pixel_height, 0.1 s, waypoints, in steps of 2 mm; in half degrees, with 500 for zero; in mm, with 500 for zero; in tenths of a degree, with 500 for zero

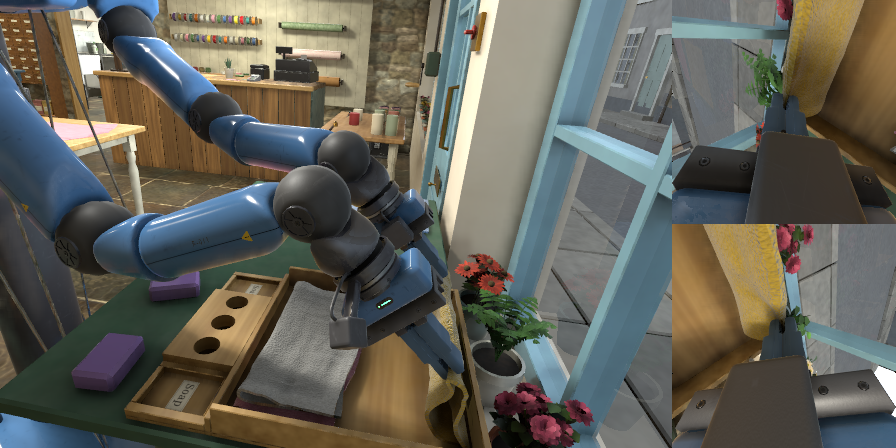R 137 297 324, 68 72 -12, 71 -69 -13, 4. L 172 297 518, 68 72 -12, -71 69 13, 5. Base. Camera 1189, 2 40 91, 100 -6 0

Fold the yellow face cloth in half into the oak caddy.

R418370435501500507499 L416278435502500513501 B500500500
